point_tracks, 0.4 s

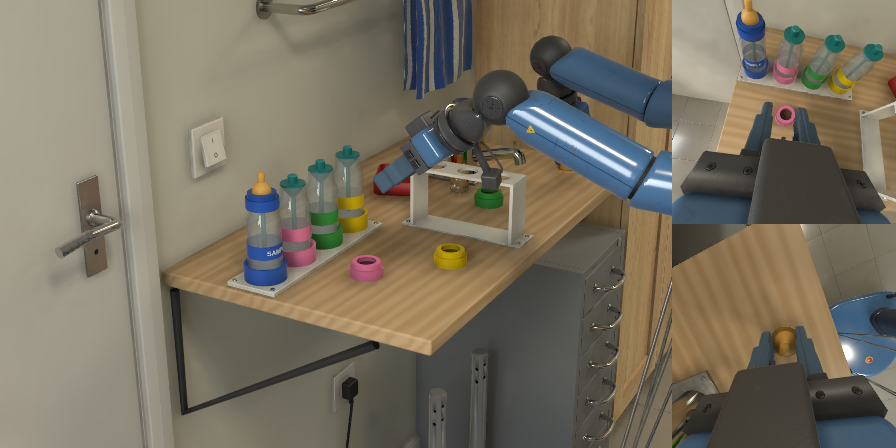R 443 -125 2125, 26 78 57, 71 24 -66, 29. L 81 -69 1656, -64 46 62, 53 -32 78, 29. Base. Camera 731, -2 -93 -37
0: (558.9, 104.3, 2.057)
1: (557.4, 154.6, 2.142)
2: (579.3, 159.9, 2.109)
10: (446.4, 135.3, 1.582)
11: (397.9, 171.8, 1.676)
12: (381.5, 181.4, 1.637)
base: (0.000, 0.000, 0.000)

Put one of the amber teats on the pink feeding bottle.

0: (540.1, 88.9, 1.990)
1: (528.8, 141.7, 2.075)
2: (554.8, 144.1, 2.059)
10: (446.4, 135.4, 1.582)
11: (397.9, 171.9, 1.676)
12: (381.5, 181.5, 1.637)
